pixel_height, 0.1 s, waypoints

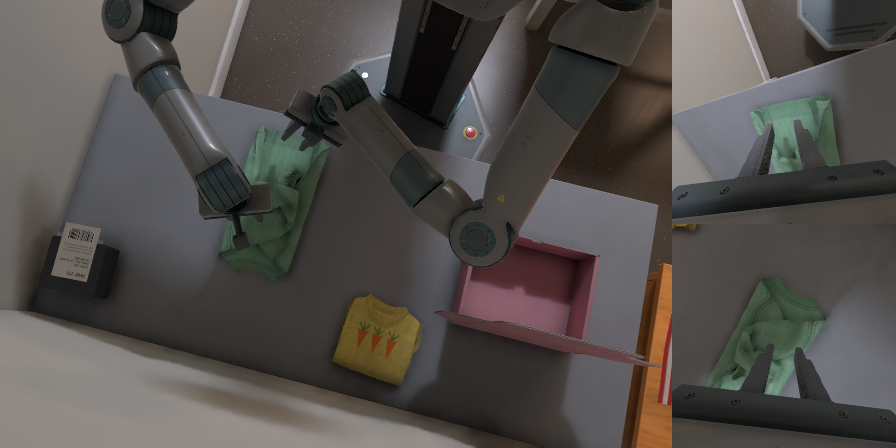R -183 1152 231, 0 100 1, -100 0 -10, 36. L -89 1180 408, -40 91 1, 84 37 -40, 34. Base. Camera 1245, 0 98 18, 100 0 0

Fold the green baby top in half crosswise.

R244216093499499500500 L295139065500500499503 B500500500
